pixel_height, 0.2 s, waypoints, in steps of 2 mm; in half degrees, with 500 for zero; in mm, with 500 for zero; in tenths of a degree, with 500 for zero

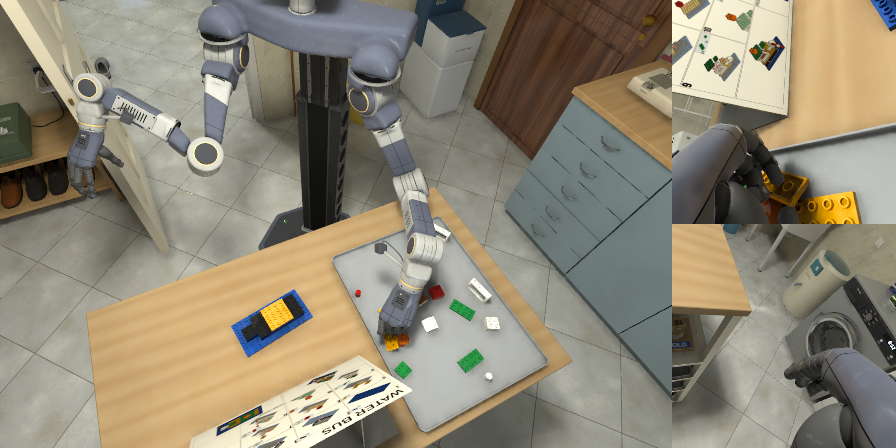R -594 804 699, 0 100 0, -36 0 -93, 96, tips 15 -12 123, 21 106 124, 4 106 125, -13 107 122, -28 104 102. L 179 952 361, 13 99 -6, 58 -3 81, 11, tips 17 -29 106, 17 -65 107, 6 -44 74, -10 -40 66, -22 -39 60. Base. Camera 1845, 3 82 58, 100 -4 0

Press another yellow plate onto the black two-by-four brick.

R104177521500500500500 L391320444503517506501t500500500i499500500m499500501r500500499l500501500 B500500500
